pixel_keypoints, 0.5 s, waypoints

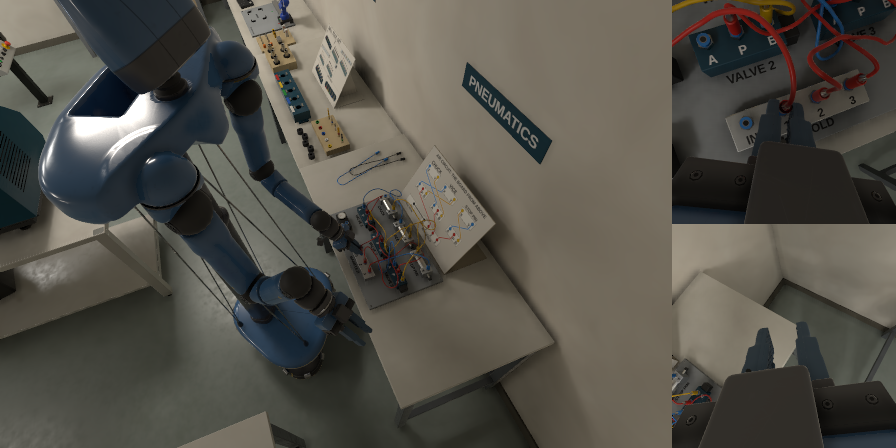R 67 280 919, 73 64 26, -49 74 -45, 26. L 89 102 1463, 65 51 57, -17 82 -55, 11. Base. Camera 2134, -10 -57 -82

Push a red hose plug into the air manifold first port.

L503518511521542513521536508 B500500500
